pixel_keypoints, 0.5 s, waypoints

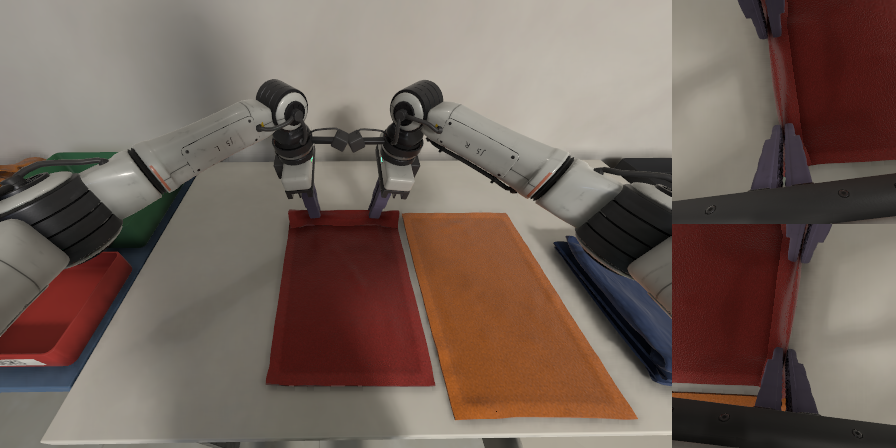R 89 -31 617, -13 57 81, 0 -82 57, 5. L -49 -31 616, 12 57 81, 1 82 -58, 4. Base. Head 0 46. Camera 1285, 0 -70 -72

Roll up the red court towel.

R551413513537471524536454524 L466413513477467529478457519 B500500500 E500500
